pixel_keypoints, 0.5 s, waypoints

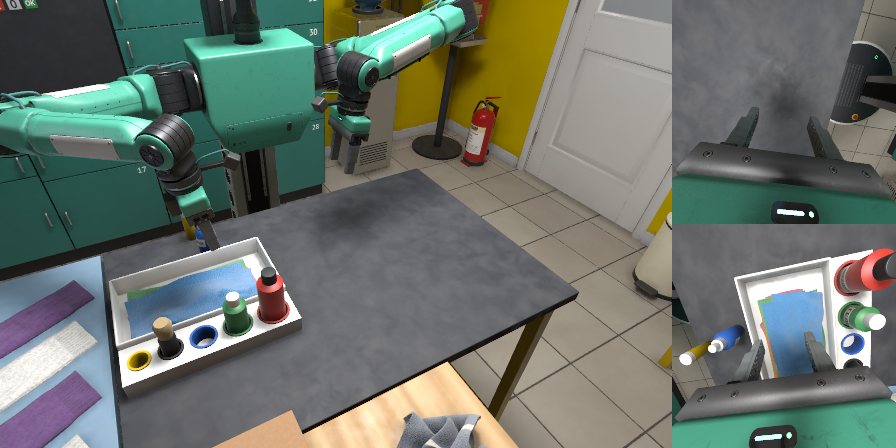R -247 20 809, 14 74 66, 45 55 -70, 55. L 14 -148 981, -16 83 53, -45 -54 71, 66. Base. Camera 667, 1 -79 -61

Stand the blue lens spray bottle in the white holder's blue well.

R343413576360468568368497573 L514332499497394500513418500 B500500500
